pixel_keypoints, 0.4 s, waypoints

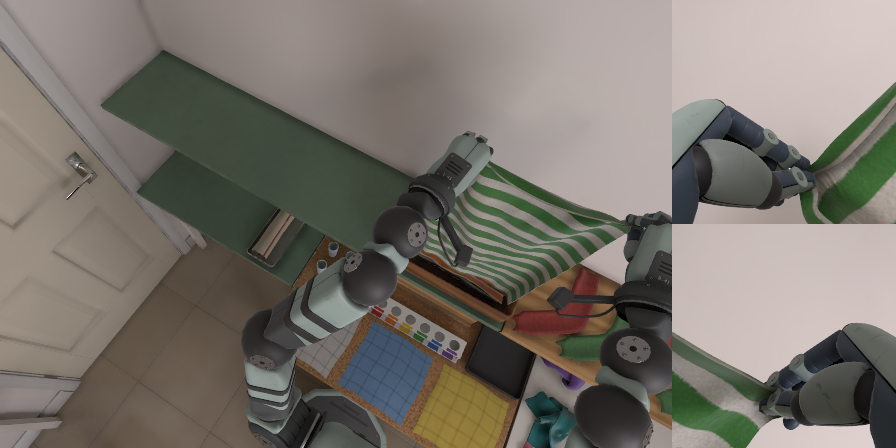R 417 -2 535, 33 -41 85, 31 -80 -51, 0, tips 11 37 105, 18 41 105, 4 41 106, -10 38 102. L 220 -105 587, 49 -30 81, -42 74 53, 0, tips 15 -33 105, 18 -44 106, 4 -36 104, -11 -38 102. Base. Camera 1431, 6 -42 -91

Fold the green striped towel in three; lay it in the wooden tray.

R827536548790486538799469539t506532482i497480490m501488493 L629401543642390535650374536t503468482i497523489m501506496r500500500 B500500500
